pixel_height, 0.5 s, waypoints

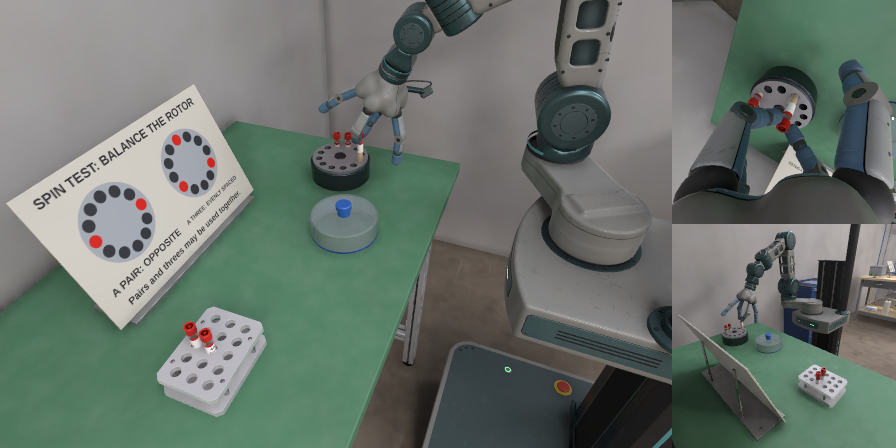R 37 489 870, -37 91 21, -50 0 -87, 11, tips 0 -16 156, 97 0 155, 0 14 157, -101 0 155. Camera 610, -2 65 76, 100 4 0

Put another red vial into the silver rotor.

R360147087500500500489t500510495i500500500m500485492r500500500
